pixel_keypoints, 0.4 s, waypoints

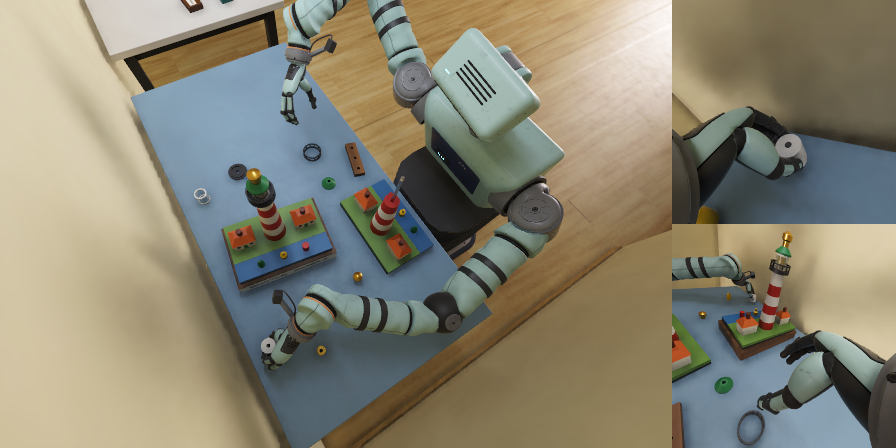R -84 -292 791, 29 62 73, -66 68 -32, 59, tips 13 3 105, 18 75 105, 4 75 105. L -157 288 715, -52 22 82, 23 -89 39, 27, tips 13 -20 104, 18 -59 105, 3 -60 105. Base. Camera 819, 5 -39 -92

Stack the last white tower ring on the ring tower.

R449264500477321499458345501t501500500i499500500m500500500 L467667404448642421442663428t503472490i499519494m500511497 B500500500
